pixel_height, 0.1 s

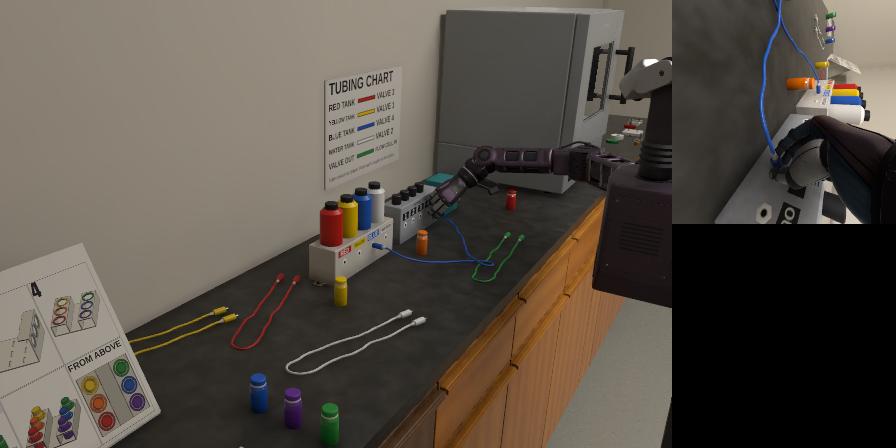R 285 599 1707, -50 76 42, -55 9 -83, 10, tips 12 28 105, 20 51 106, 5 50 106, -8 34 56, -18 33 50. Base. Camera 653, 0 35 94, 100 -1 0

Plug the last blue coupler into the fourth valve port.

R433211053500500500490t502518493i498493497m500493496r500500498l501500498 B500500500
